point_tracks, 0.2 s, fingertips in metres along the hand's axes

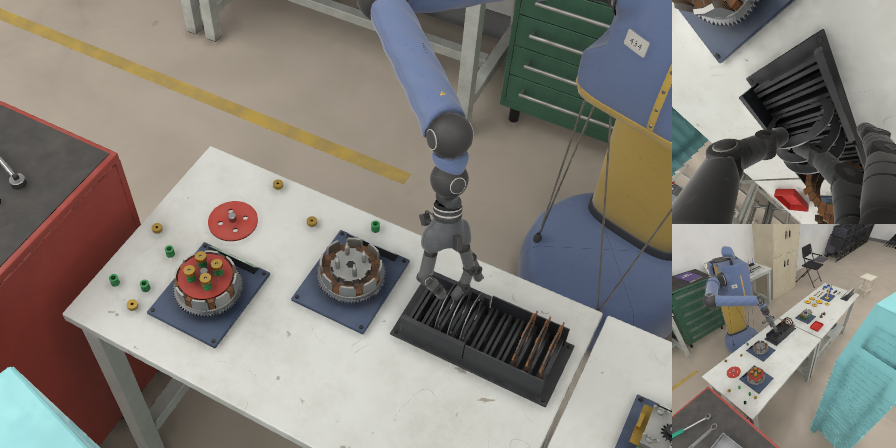R 230 142 1942, 1 89 46, 88 -22 41, 46, tips 0 -6 173, 15 103 172, -15 22 178. Base. Camera 1749, -3 -62 -79
0: (445.1, 240.3, 1.887)
1: (429.4, 293.4, 1.929)
2: (455.1, 285.6, 1.956)
3 thumb: (0.000, -0.006, 0.173)
4 index: (0.015, 0.103, 0.172)
5 middle: (-0.015, 0.022, 0.178)
base: (0.000, 0.000, 0.000)

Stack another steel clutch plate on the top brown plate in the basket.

0: (445.1, 240.5, 1.887)
1: (432.8, 292.5, 1.932)
2: (451.8, 286.8, 1.953)
3 thumb: (0.000, 0.004, 0.167)
5 middle: (-0.015, 0.005, 0.172)
